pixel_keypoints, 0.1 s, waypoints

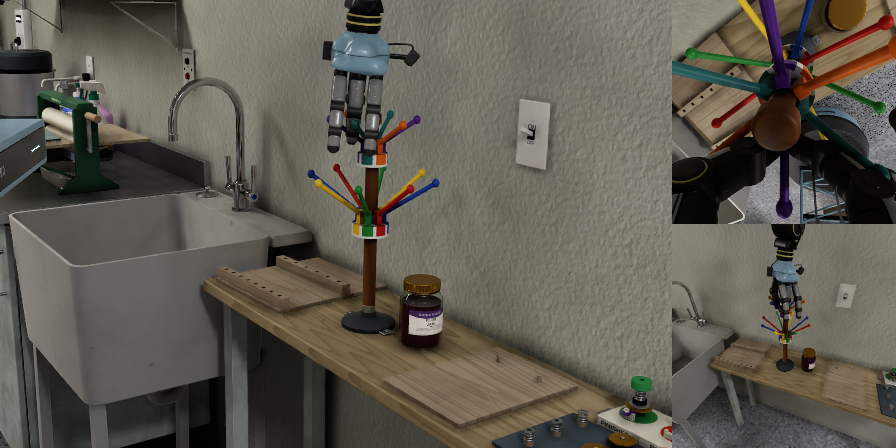R 30 -167 1603, -9 94 34, -3 33 -94, 3, tips 0 -14 174, 30 95 176, 0 13 178, -30 95 176. Camera 612, 1 -97 -25

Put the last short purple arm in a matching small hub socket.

R521258500516356501515361498t500497500i500501500m500501500r500500500
